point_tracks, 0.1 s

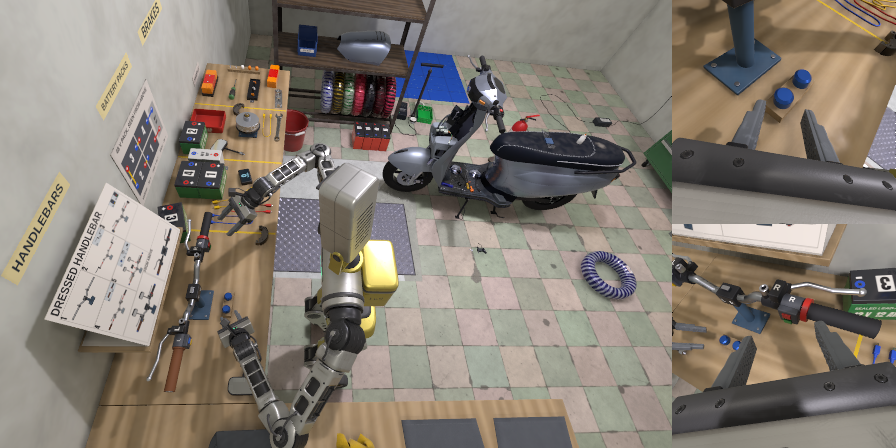R -413 4 1262, -72 66 21, -56 -73 39, 70. L -397 348 1256, -49 -30 82, 85 -38 37, 43. Base. Camera 1353, 12 -54 -83
0: (246.2, 202.6, 1.237)
1: (230.0, 233.0, 1.244)
2: (219.8, 215.4, 1.279)
10: (236.8, 334.6, 1.158)
11: (236.8, 312.2, 1.268)
12: (220.5, 320.4, 1.244)
base: (0.000, 0.000, 0.000)

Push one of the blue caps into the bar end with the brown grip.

0: (246.2, 202.6, 1.237)
1: (230.0, 233.0, 1.244)
2: (219.7, 215.4, 1.279)
10: (236.2, 333.0, 1.166)
11: (236.1, 310.8, 1.276)
12: (220.0, 318.9, 1.253)
base: (0.000, 0.000, -0.001)
